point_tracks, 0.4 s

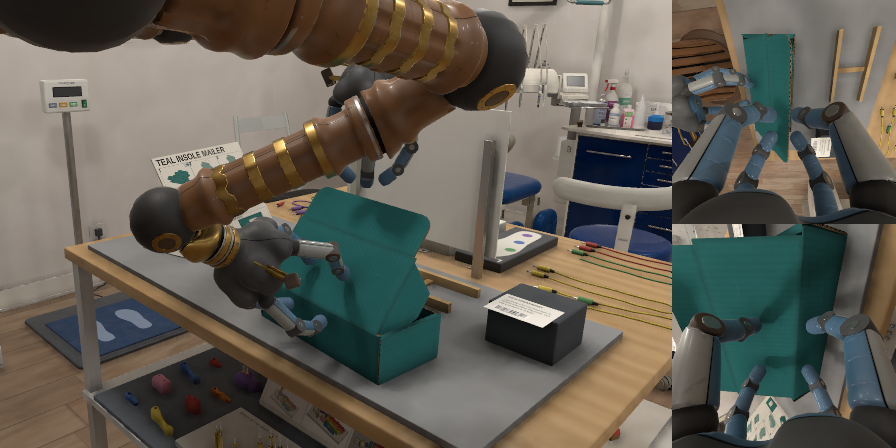R -38 99 951, 62 37 69, -77 46 44, 92, tips 0 -56 179, 55 0 179, 0 56 179, -56 0 179. L 50 -81 982, -6 96 27, 6 -26 96, 36, tips 0 28 179, 28 0 179, 0 -28 179, -27 0 178. Base. Camera 1308, 3 -96 -29
0: (256.0, 261.8, 0.868)
1: (338.5, 271.6, 0.927)
2: (284.2, 301.7, 0.975)
3: (0.000, -0.056, 0.179)
4: (0.055, 0.000, 0.179)
5: (0.000, 0.056, 0.179)
6: (-0.056, 0.000, 0.179)
10: (372.0, 96.3, 0.950)
11: (366.7, 169.3, 1.009)
12: (366.3, 175.7, 0.955)
13: (0.000, 0.028, 0.179)
14: (0.028, 0.000, 0.179)
15: (0.000, -0.028, 0.179)
16: (-0.027, 0.000, 0.178)
base: (0.000, 0.000, 0.000)

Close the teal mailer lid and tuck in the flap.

0: (260.0, 260.0, 0.872)
1: (341.6, 270.6, 0.931)
2: (287.3, 300.6, 0.979)
5: (0.000, 0.055, 0.179)
10: (376.2, 108.3, 0.962)
11: (370.0, 180.2, 1.019)
12: (369.6, 186.6, 0.965)
14: (0.028, 0.000, 0.178)
